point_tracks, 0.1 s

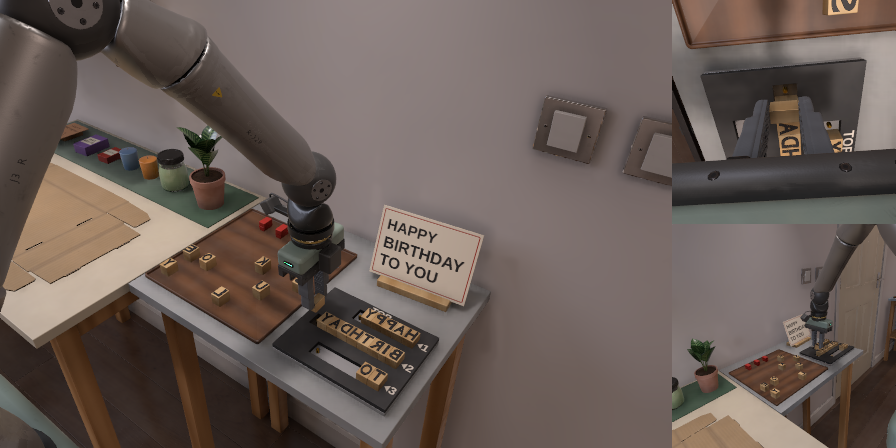R -36 118 853, 1 81 59, 58 -48 66, 25. Base. Camera 645, 2 -83 -56
0: (310.6, 236.6, 0.782)
1: (305.1, 302.3, 0.838)
2: (321.5, 286.7, 0.867)
base: (0.000, 0.000, 0.000)

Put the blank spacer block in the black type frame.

0: (325.5, 253.2, 0.750)
1: (323.8, 315.3, 0.814)
2: (331.2, 307.7, 0.828)
